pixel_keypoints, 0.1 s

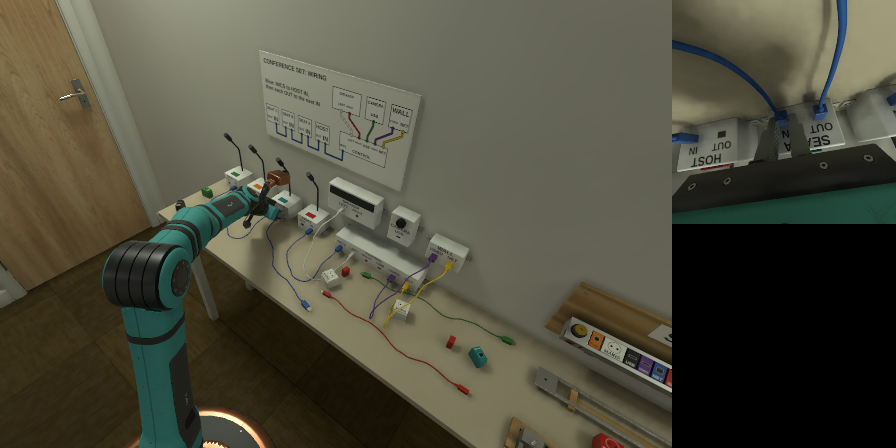R -229 -39 1319, 40 18 90, -79 -42 44, 15. Base. Camera 880, 5 -76 -65

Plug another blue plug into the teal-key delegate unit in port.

R428472504446484506443481501 B500500500
